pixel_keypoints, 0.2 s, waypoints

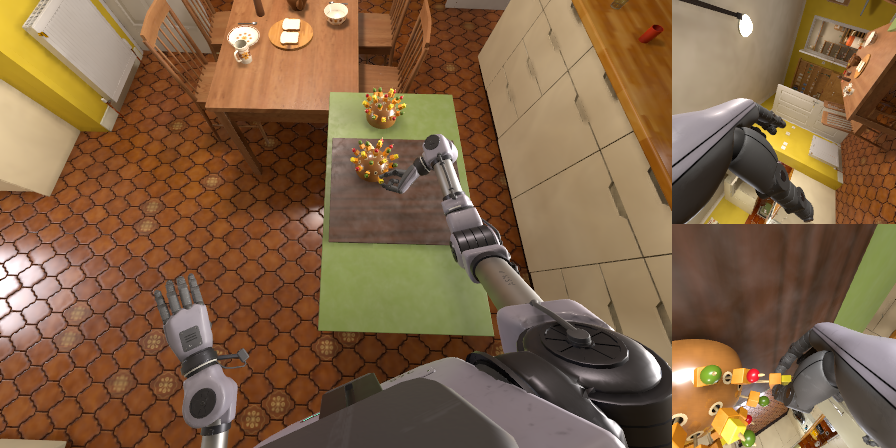R 174 -165 842, -87 -18 45, 1 93 38, 2, tips 14 35 123, 22 59 125, 5 45 63, -12 42 56, -28 40 51. L -355 186 549, -63 -27 73, -1 94 34, 96, tips 15 12 123, 26 -105 124, 5 -106 125, -16 -106 122, -40 -102 103. Base. Camera 840, 0 -31 -95

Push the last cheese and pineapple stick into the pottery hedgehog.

R577438497544430502544434496t502510497i499491497m500500500r500500500l500500500 L365656501m500500500 B500500500
